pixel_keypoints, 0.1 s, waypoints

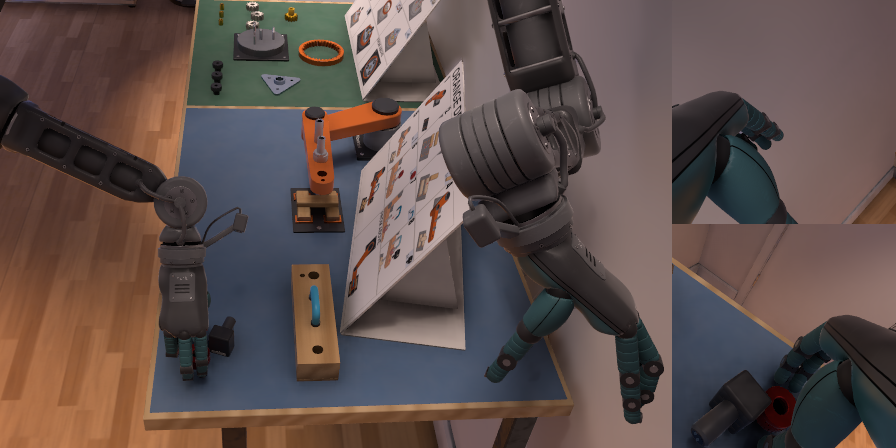R -202 185 1070, -7 76 65, 10 65 -75, 49, tips 15 14 124, 24 79 126, 6 79 125, -10 40 66. L 198 142 643, -14 90 42, -96 -23 18, 96, tips 15 12 123, 21 -106 124, 4 -106 125, -13 -107 122. Camera 1628, 7 -76 -65

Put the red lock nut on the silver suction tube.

R357604499362668495361714504t500507500i500492500m500493500r500500500 L764562501
